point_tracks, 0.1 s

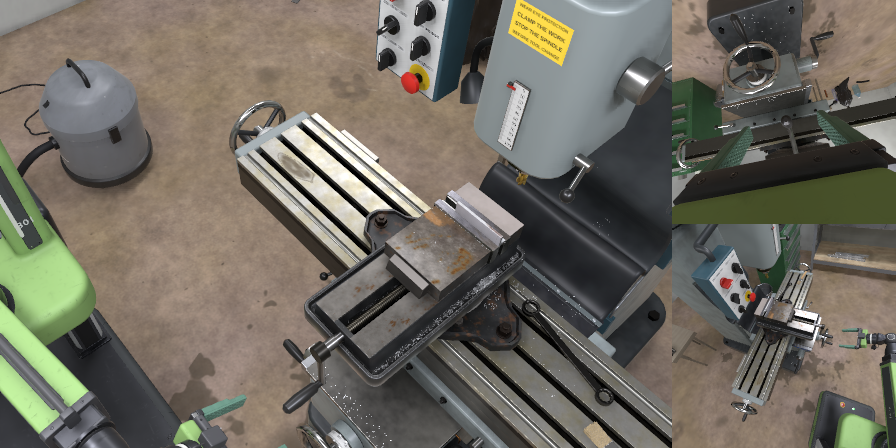R -138 362 1207, 64 -13 75, -65 -61 45, 110. Camera 2047, 1 -60 -80
0: (204.4, 451.7, 1.117)
1: (279.9, 453.7, 1.178)
2: (236.2, 399.4, 1.237)

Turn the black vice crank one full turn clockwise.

done
